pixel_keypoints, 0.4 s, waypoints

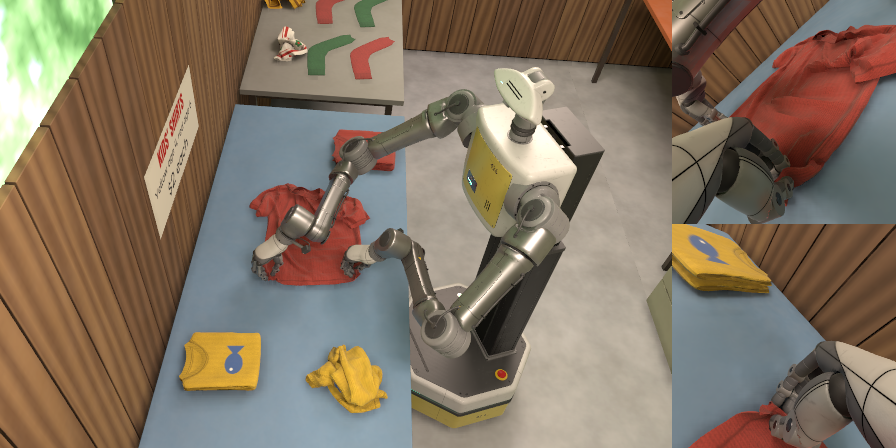R -216 162 1960, -4 67 74, -93 25 -27, 9, tips 17 39 133, 25 64 135, 7 64 135, -11 64 132. L 69 151 1987, -4 67 74, 93 29 -21, 0, tips 20 -53 127, 24 -66 134, 6 -61 132, -11 -63 131. Base. Camera 1590, 4 -67 -74

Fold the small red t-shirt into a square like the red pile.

R433538502437572501431574503t500504501i500492500m500492500r500491499 L520532502521569502515566502t502474486i498524491m499511497r500505500
